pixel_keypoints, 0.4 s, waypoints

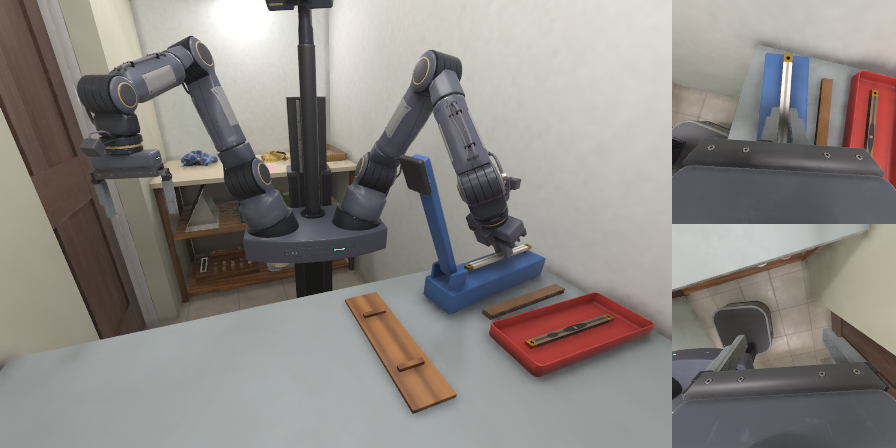R -413 -31 642, 1 91 41, -99 8 -15, 110. L 402 64 725, 53 63 58, 46 36 -81, 13. Base. Camera 445, -1 -91 -41

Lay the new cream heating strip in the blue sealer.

R290392500 L653493501668542508661537494 B500500500
